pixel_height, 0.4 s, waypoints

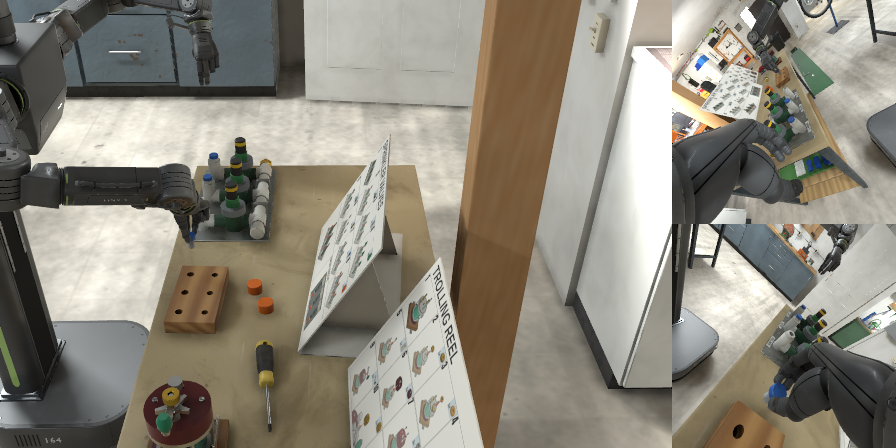R -305 885 1255, 0 100 0, 5 0 100, 16, tips 13 25 105, 20 53 105, 5 54 105, -8 34 48, -18 34 44. L -358 792 1858, 1 100 0, -29 0 96, 31, tips 13 -17 105, 20 -61 105, 6 -61 105, -9 -34 55, -18 -32 50. Base. Camera 995, 0 56 83, 100 -1 0

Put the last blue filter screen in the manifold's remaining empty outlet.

R194195133500500500485t502516495i499491497m500492497r499501499l500500500 L202077203t500500500i500501500m500500500r500500499l500500500 B500500500
